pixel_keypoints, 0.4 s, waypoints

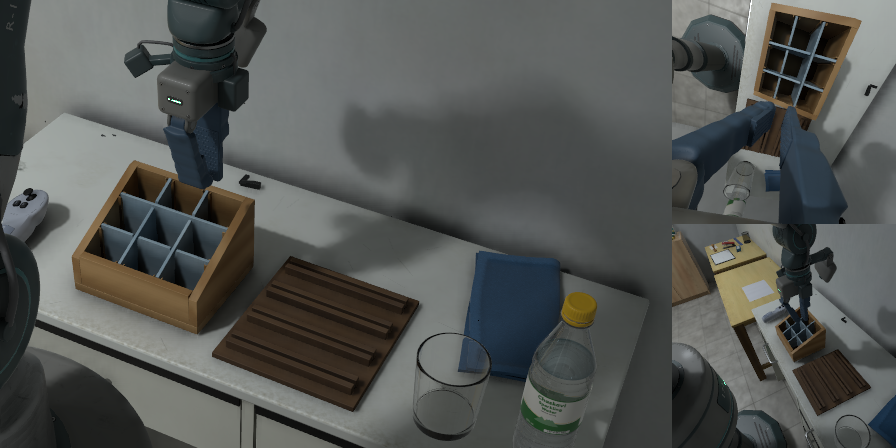R -145 -60 1185, -6 78 63, 41 -55 72, 13. Camera 880, 6 -79 -61

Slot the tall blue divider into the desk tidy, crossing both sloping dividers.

R379288488374437490386417487
